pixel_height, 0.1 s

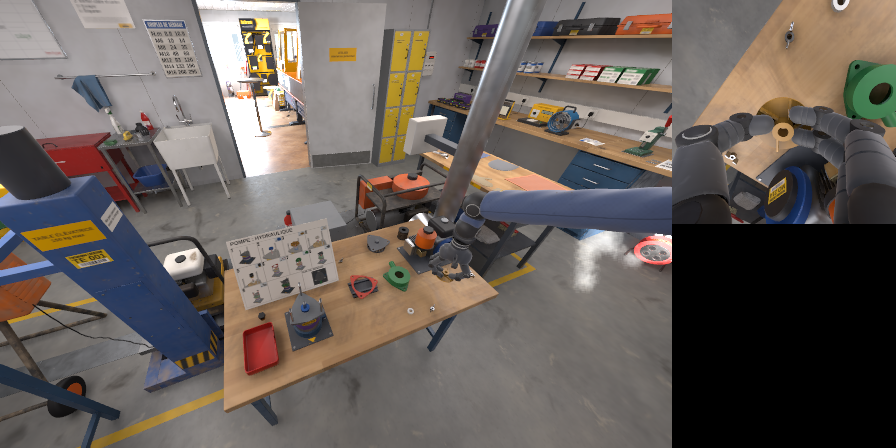R 456 771 595, 0 100 0, -87 0 49, 18, tips 0 -24 160, 15 15 159, -15 20 161. Base. Camera 877, 0 63 77, 100 1 0

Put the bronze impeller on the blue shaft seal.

R433274127499500500485t500508496i500496498m500494497 B500500500
